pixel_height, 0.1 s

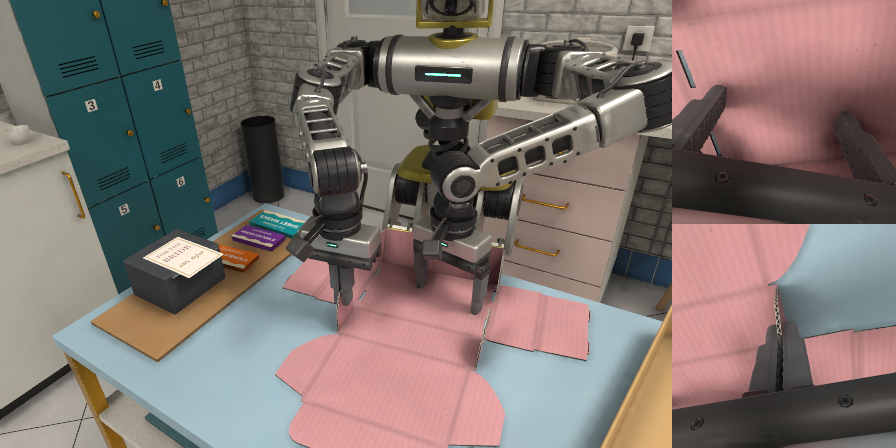R -18 482 607, 0 100 0, -91 0 41, 2. L 152 519 648, 0 100 0, -72 0 70, 95. Base. Camera 534, -3 50 86, 100 6 0

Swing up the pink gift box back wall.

R343293052495500503498 L446299000500500499501 B500500500
